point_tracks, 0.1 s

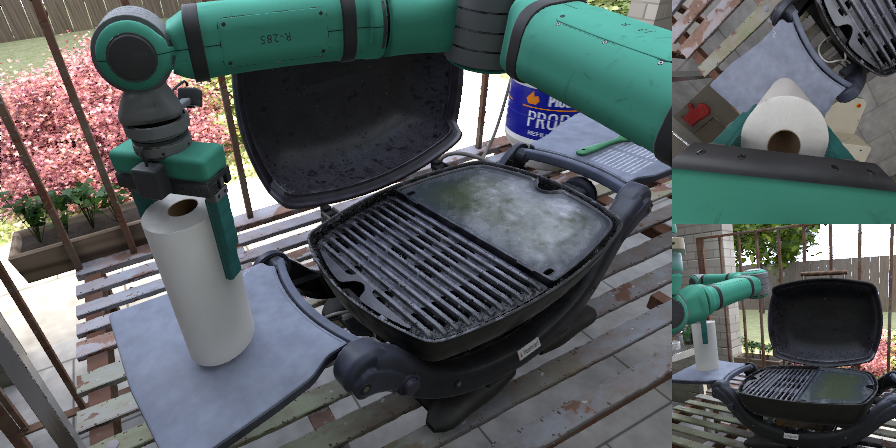R -182 50 630, 8 83 55, 94 13 -32, 90. Camera 791, -8 -83 -55
0: (174.1, 181.2, 0.564)
1: (164.4, 254.3, 0.648)
2: (234.0, 266.7, 0.613)

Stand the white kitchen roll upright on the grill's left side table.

0: (175.3, 191.7, 0.569)
1: (167.7, 263.4, 0.652)
2: (231.3, 275.2, 0.620)
